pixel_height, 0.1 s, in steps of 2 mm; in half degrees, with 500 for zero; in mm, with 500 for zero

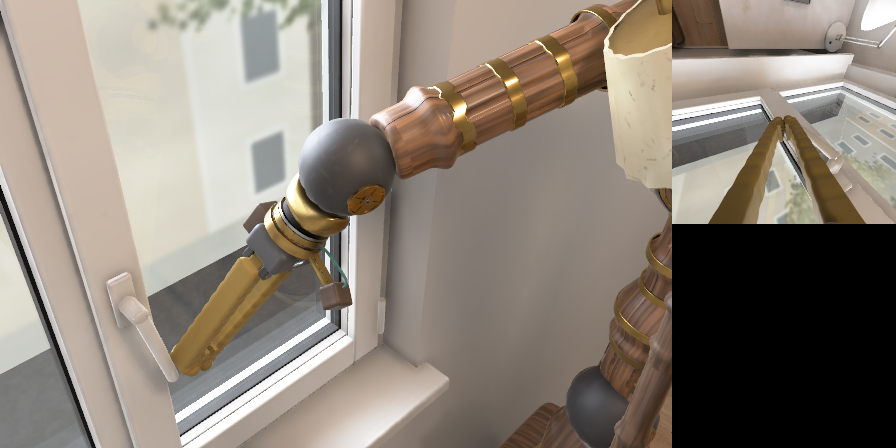R -171 606 550, -57 82 -1, -55 -38 -74, 0. Camera 1865, 0 60 80, 100 0 0

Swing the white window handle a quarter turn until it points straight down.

R187358628500500500501
